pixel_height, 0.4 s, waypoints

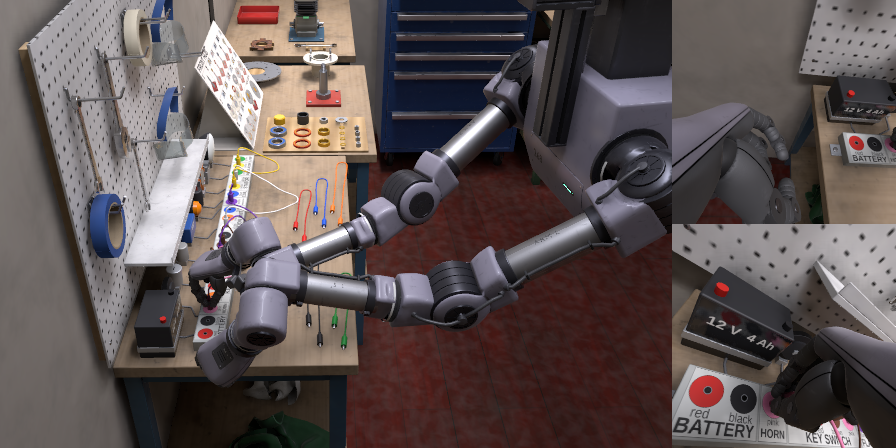R -261 949 1113, -6 100 8, -93 -8 35, 2, tips 15 39 124, 21 53 124, 5 60 126, -12 43 55, -28 40 50. L -181 885 891, 13 76 64, 88 -39 28, 10, tips 16 -29 108, 22 -64 109, 5 -43 74, -11 -40 66, -27 -38 59. Base. Camera 1000, 0 56 83, 100 0 0

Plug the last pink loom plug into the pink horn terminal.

R208294067500500500505t500497500i500504500m500503500r500500500l500500500 L231394098450509514501t500500500i500501500m500500500r500500500l499500500 B500500500
